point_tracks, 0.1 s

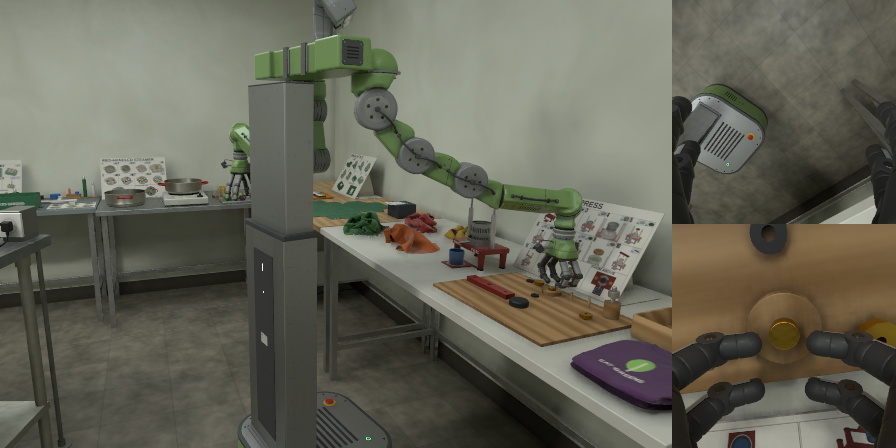R 671 187 1488, -1 98 21, -25 -21 94, 27, tips 19 -21 131, 18 22 131, -18 22 131, -18 -22 131. L -396 -122 2061, -1 98 21, 36 -20 91, 126, tips 18 74 147, 18 -74 147, -18 -74 147, -18 74 147. Base. Camera 530, 1 -98 -22
0: (561.0, 246.5, 1.462)
1: (561.9, 287.4, 1.465)
2: (551.3, 282.2, 1.510)
3: (0.019, -0.021, 0.131)
4: (0.018, 0.022, 0.131)
5: (-0.018, 0.022, 0.131)
6: (-0.018, -0.022, 0.131)
10: (239.7, 165.2, 2.035)
11: (249.7, 191.5, 2.127)
12: (230.8, 196.5, 1.994)
13: (0.018, 0.074, 0.147)
14: (0.018, -0.074, 0.147)
15: (-0.018, -0.074, 0.147)
16: (-0.018, 0.074, 0.147)
base: (0.000, 0.000, 0.000)

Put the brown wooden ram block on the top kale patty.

0: (561.0, 249.7, 1.464)
1: (561.3, 290.3, 1.470)
2: (552.0, 285.7, 1.509)
3: (0.019, -0.019, 0.131)
4: (0.018, 0.017, 0.131)
5: (-0.018, 0.017, 0.131)
6: (-0.018, -0.017, 0.131)
10: (239.8, 165.2, 2.035)
11: (249.7, 191.5, 2.127)
12: (230.9, 196.4, 1.994)
